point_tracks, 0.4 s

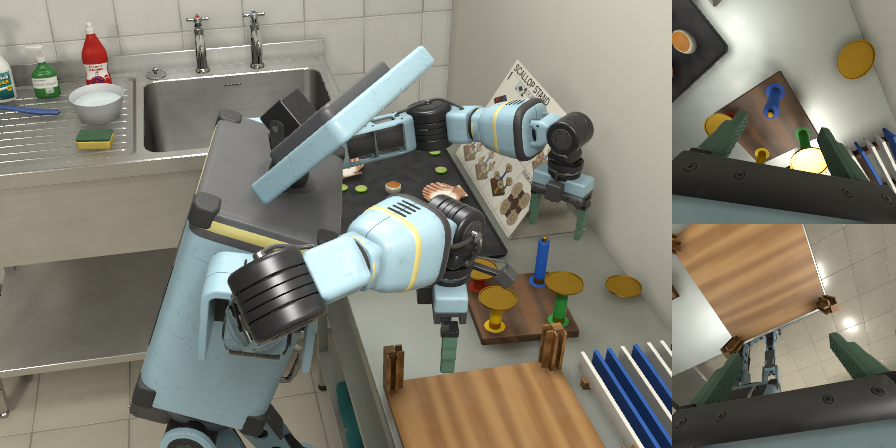R 166 175 1366, 1 83 55, -2 55 -83, 110. L 451 3 1829, 0 85 52, 79 32 -53, 89. Base. Camera 2092, -1 -83 -55
0: (447.6, 274.2, 1.300)
1: (440.0, 310.2, 1.420)
2: (446.7, 366.1, 1.312)
10: (563.0, 172.7, 1.766)
11: (579.7, 233.2, 1.800)
12: (531.0, 215.9, 1.857)
base: (0.000, 0.000, 0.000)

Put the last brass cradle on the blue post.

0: (447.4, 274.1, 1.300)
1: (439.9, 310.1, 1.420)
2: (446.6, 366.0, 1.312)
10: (569.1, 173.5, 1.765)
11: (590.0, 228.3, 1.814)
12: (535.4, 225.2, 1.829)
